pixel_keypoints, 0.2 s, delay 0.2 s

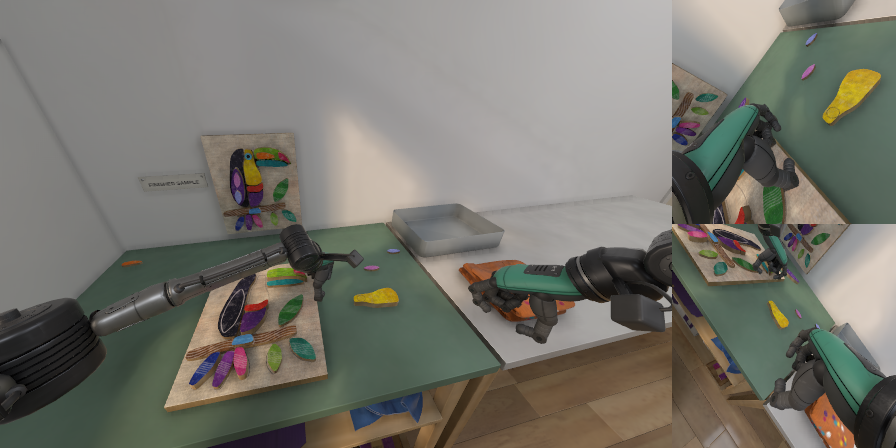R 285 170 387, 1 88 48, -61 -38 69, 23, tips 17 21 107, 16 73 107, 6 43 74, -10 41 66, -21 39 59. L -28 166 583, 1 88 47, -22 46 -86, 31, tips 16 -15 108, 16 -79 108, 6 -44 74, -10 -40 65, -21 -39 59. Base. Camera 1287, -1 -87 -48

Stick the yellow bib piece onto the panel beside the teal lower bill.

R691564500679660496647631505t500500500i500500500m500500499r500500500l500500500 L533539519532602526526586513t500500500i500500500m500500500r500500500l500500501
